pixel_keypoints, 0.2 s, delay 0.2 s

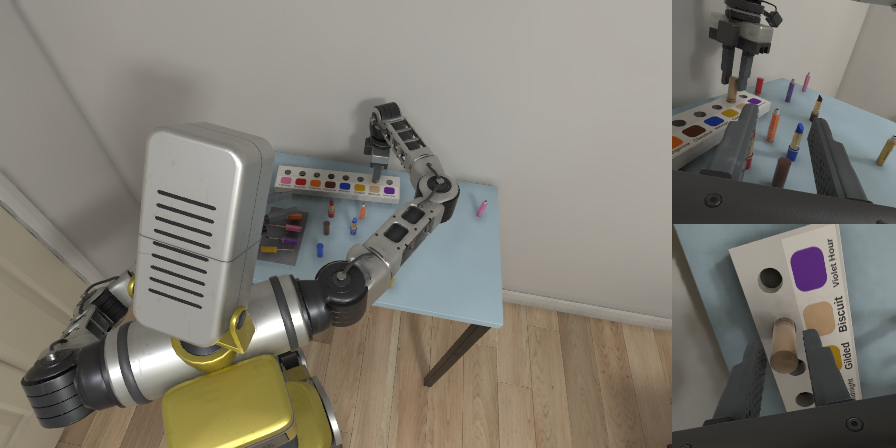R 119 -155 1214, -3 55 84, -14 83 -55, 30. L -116 -53 1047, 94 -26 21, 33 79 -51, 40. Base. Camera 999, 3 -55 -84

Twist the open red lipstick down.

R543363466534400468542418470 L406486500 B500500500
